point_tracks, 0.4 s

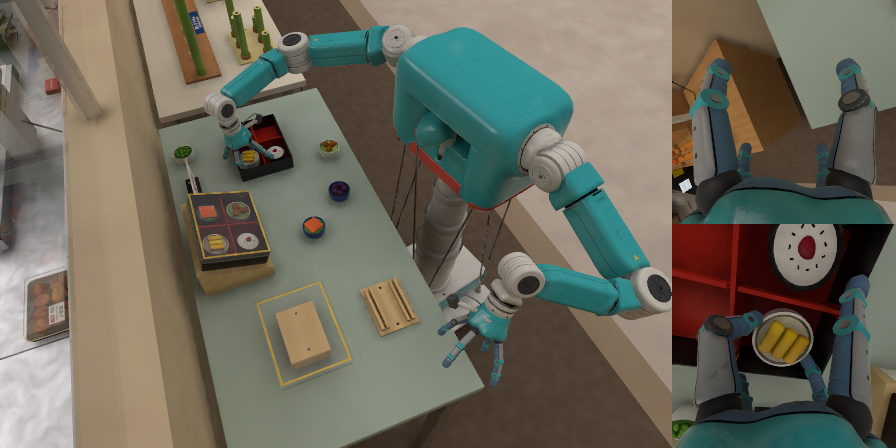R -282 -215 1475, 22 55 80, -18 83 -52, 60, tips 0 -38 123, 81 0 120, 0 36 123, -84 0 118. L 276 276 966, -37 84 41, -57 -55 61, 126, tips 0 73 123, 73 0 123, 0 -73 123, -73 0 123. Base. Camera 1107, -3 -58 -81
0: (232.4, 129.5, 1.378)
1: (250.9, 146.9, 1.496)
2: (244.0, 165.8, 1.454)
3: (0.000, -0.038, 0.123)
4: (0.081, 0.000, 0.120)
5: (0.000, 0.036, 0.123)
6: (-0.084, 0.000, 0.118)
10: (494.9, 310.8, 0.917)
11: (441.3, 330.1, 1.010)
12: (493.1, 380.2, 0.921)
13: (0.000, 0.073, 0.123)
14: (0.073, 0.000, 0.123)
15: (0.000, -0.073, 0.123)
16: (-0.073, 0.000, 0.123)
base: (0.000, 0.000, 0.000)

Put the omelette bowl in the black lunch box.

0: (233.0, 131.6, 1.386)
1: (251.4, 148.8, 1.503)
2: (244.6, 167.5, 1.461)
3: (0.000, -0.039, 0.123)
4: (0.082, 0.000, 0.120)
10: (494.9, 310.8, 0.917)
11: (441.3, 330.0, 1.010)
12: (493.1, 380.2, 0.921)
